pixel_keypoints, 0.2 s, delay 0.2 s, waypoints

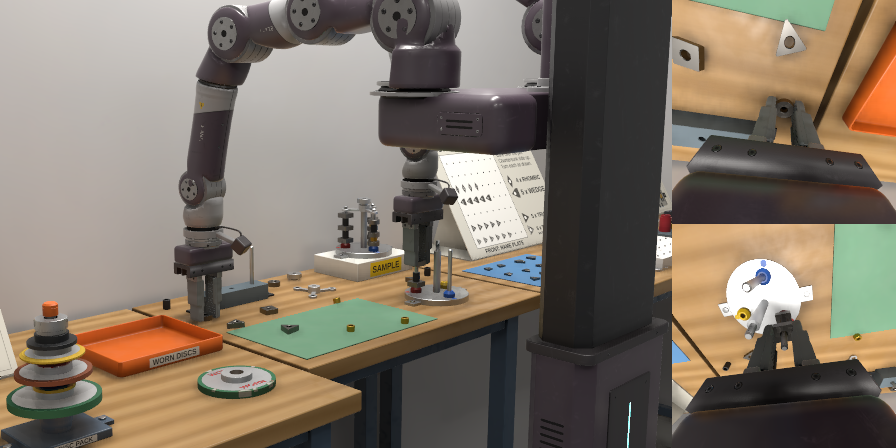R 156 66 1737, -1 98 18, -71 12 -70, 25. L -232 156 1596, 0 98 18, -71 12 -69, 24. Base. Camera 446, 0 -98 -17

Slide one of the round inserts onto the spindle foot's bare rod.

R581467502583559497576561506 L368531500365631505374628494 B499500500
